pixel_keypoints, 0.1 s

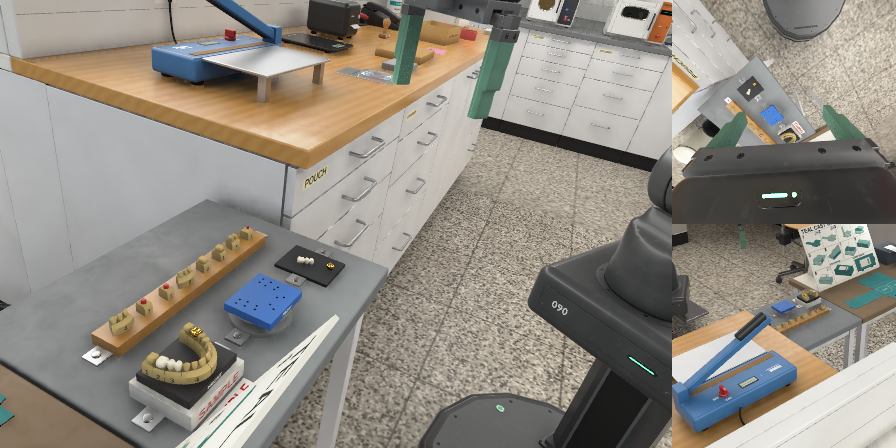R 109 -144 512, -14 86 49, 53 48 -69, 110. Camera 429, 14 -86 -49

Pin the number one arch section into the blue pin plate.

R631123502574280476631316531
